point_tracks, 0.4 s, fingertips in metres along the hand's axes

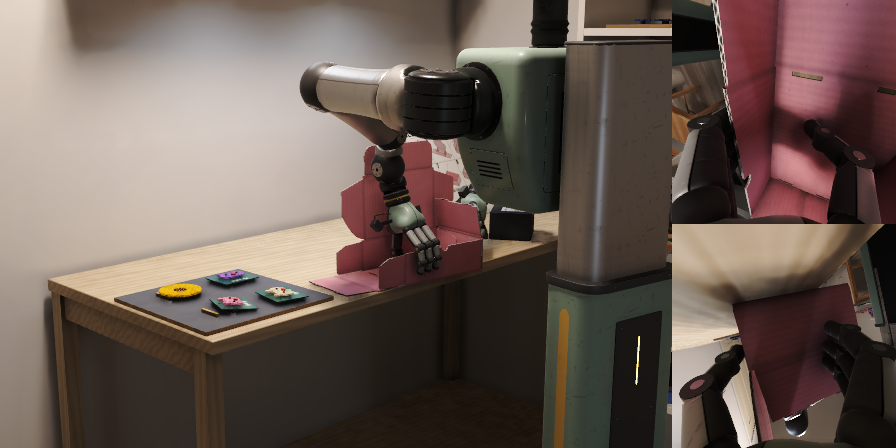R 279 23 2267, -50 54 -68, 78 -6 -62, 90, tips 0 -55 145, 23 53 146, 0 53 147, -23 54 146. L 182 96 2099, 28 96 1, -57 15 81, 47, tips 0 32 144, 23 -32 146, 0 -33 147, -23 -34 147. Base. Camera 563, -1 -98 -21
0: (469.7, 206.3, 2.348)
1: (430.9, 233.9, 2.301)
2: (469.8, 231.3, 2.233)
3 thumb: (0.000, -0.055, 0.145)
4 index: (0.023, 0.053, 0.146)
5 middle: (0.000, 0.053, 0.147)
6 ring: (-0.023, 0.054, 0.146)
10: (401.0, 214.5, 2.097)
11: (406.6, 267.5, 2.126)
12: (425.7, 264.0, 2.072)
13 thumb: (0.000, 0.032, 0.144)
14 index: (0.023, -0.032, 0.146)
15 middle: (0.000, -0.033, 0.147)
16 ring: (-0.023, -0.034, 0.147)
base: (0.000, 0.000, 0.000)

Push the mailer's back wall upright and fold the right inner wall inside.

0: (469.7, 205.1, 2.346)
1: (433.6, 233.5, 2.296)
2: (465.0, 226.7, 2.232)
3 thumb: (0.000, -0.047, 0.146)
4 index: (0.023, 0.052, 0.147)
6 ring: (-0.023, 0.050, 0.147)
10: (399.8, 218.6, 2.101)
11: (404.2, 272.1, 2.133)
12: (427.4, 267.1, 2.067)
13 thumb: (0.000, 0.049, 0.146)
14 index: (0.023, -0.031, 0.146)
15 middle: (0.000, -0.030, 0.146)
16 ring: (-0.023, -0.028, 0.146)
